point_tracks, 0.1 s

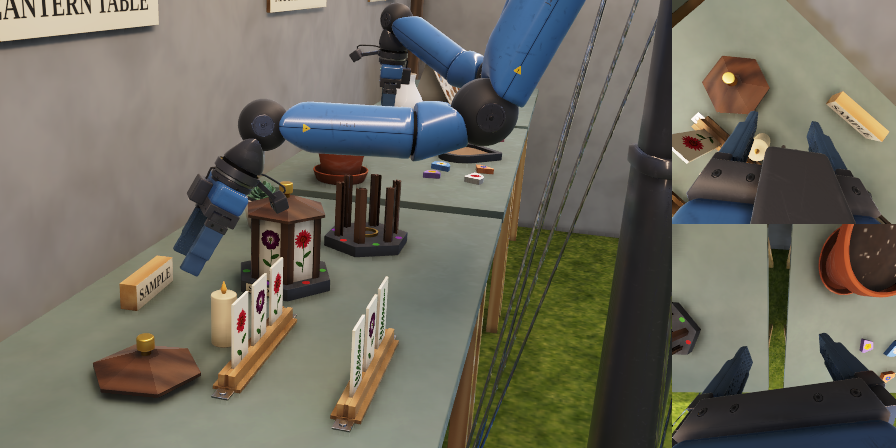R 121 -264 1901, -8 93 35, 5 -35 94, 94. L -218 47 1167, -51 85 11, -30 -30 90, 72. Base. Camera 538, 4 -95 -30
0: (390.9, 63.4, 1.859)
1: (385.7, 118.7, 1.847)
2: (385.2, 108.4, 1.954)
10: (228.0, 184.9, 1.154)
11: (183.7, 244.5, 1.209)
12: (192.1, 265.4, 1.126)
base: (0.000, 0.000, 0.000)

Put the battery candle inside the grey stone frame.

0: (390.7, 63.4, 1.859)
1: (385.6, 118.7, 1.848)
2: (385.0, 108.4, 1.954)
10: (229.6, 185.4, 1.151)
11: (186.5, 244.9, 1.208)
12: (193.3, 266.1, 1.124)
